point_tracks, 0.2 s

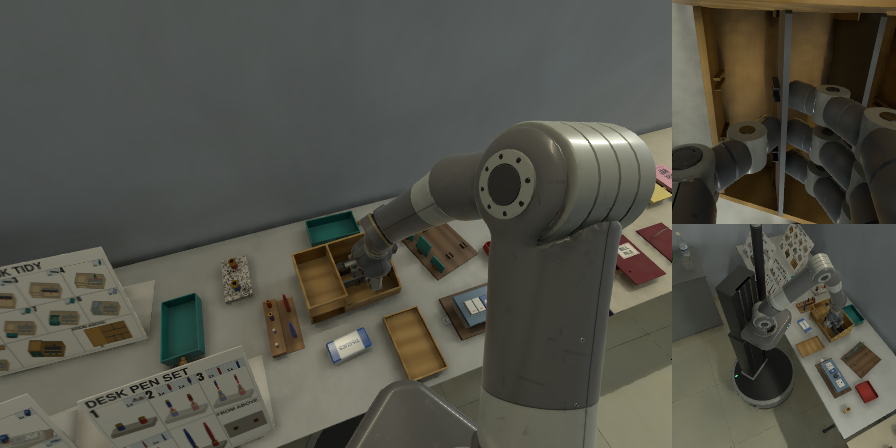R 92 151 881, -4 51 86, -32 -82 47, 0, tips 0 -12 176, 30 8 178, 0 9 177, -30 9 178. Base. Head 38 53. Camera 876, 0 -60 -80
0: (371.6, 256.9, 0.778)
1: (367.1, 276.5, 0.876)
2: (364.6, 270.5, 0.886)
3: (0.000, -0.012, 0.176)
4: (0.030, 0.008, 0.178)
5: (0.000, 0.009, 0.177)
6: (-0.030, 0.009, 0.178)
base: (0.000, 0.000, 0.000)
head: (0.662, 0.926)

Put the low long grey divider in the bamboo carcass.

0: (370.9, 260.4, 0.793)
1: (366.5, 279.2, 0.891)
2: (364.0, 273.2, 0.900)
3: (0.000, 0.008, 0.167)
4: (0.030, -0.005, 0.171)
5: (0.000, 0.000, 0.174)
6: (-0.030, -0.004, 0.172)
head: (0.664, 0.926)
